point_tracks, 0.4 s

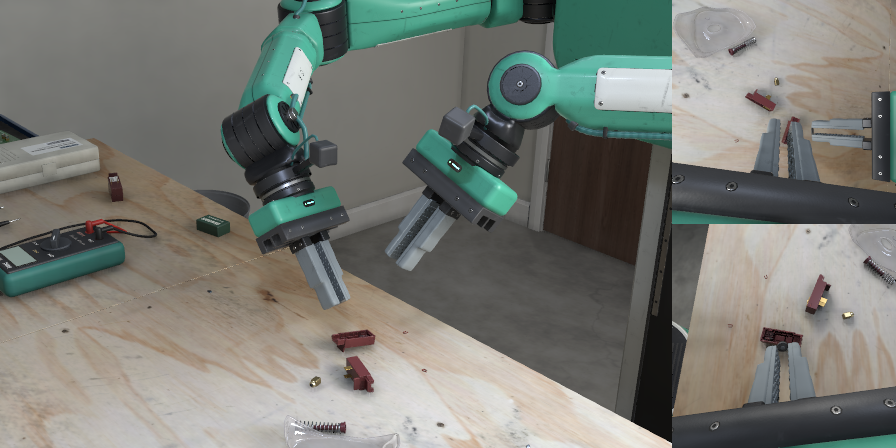R -3 82 1083, 41 91 -10, -63 20 -75, 10. L 71 30 990, -58 79 20, -58 -58 58, 9. Camera 1458, 1 -92 -40
0: (289.9, 199.7, 1.095)
1: (340.5, 291.0, 1.094)
2: (324.0, 297.6, 1.072)
10: (472.9, 160.3, 0.965)
11: (394.3, 243.9, 0.998)
12: (411.3, 260.3, 0.981)

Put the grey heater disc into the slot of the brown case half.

0: (290.2, 219.5, 1.119)
1: (350.6, 297.1, 1.077)
2: (330.1, 303.6, 1.061)
10: (446.1, 199.0, 1.007)
11: (359.8, 268.7, 1.031)
12: (374.9, 286.8, 1.015)
